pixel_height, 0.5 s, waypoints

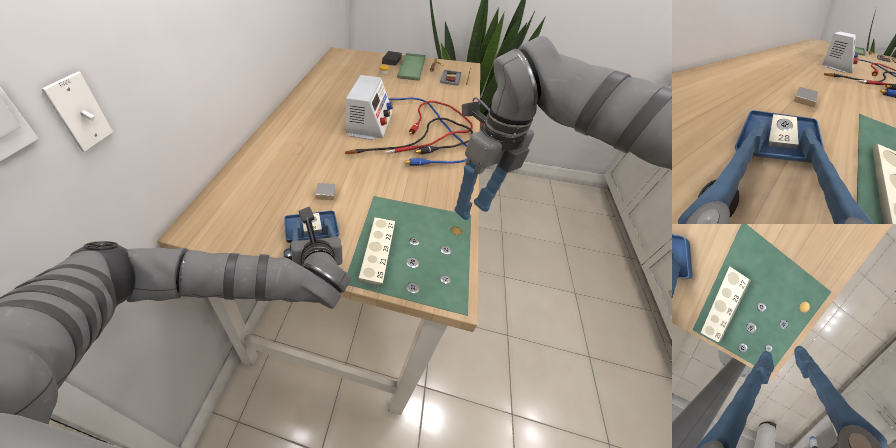R 268 440 470, 0 100 0, 89 0 45, 34. L -57 583 546, -13 42 90, 99 2 14, 54. Camera 605, 0 72 69, 100 0 0

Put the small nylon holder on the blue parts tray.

R472205165 L311218062500500500520
